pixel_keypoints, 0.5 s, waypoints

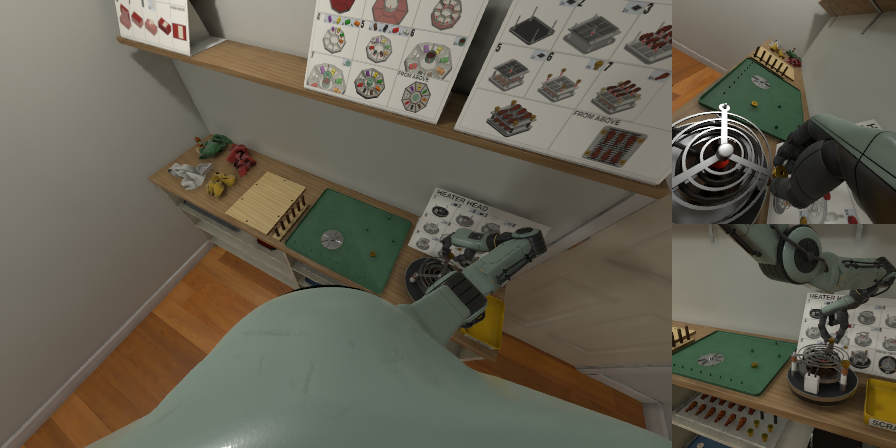R 453 122 877, 0 56 83, -71 -58 39, 16, tips 20 37 149, 31 71 150, 7 73 149, -13 51 67. Base. Camera 1807, 0 -56 -83

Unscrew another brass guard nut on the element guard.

R629522501617552495610537507t500497500i500502500m500503500r500499500 B500500500
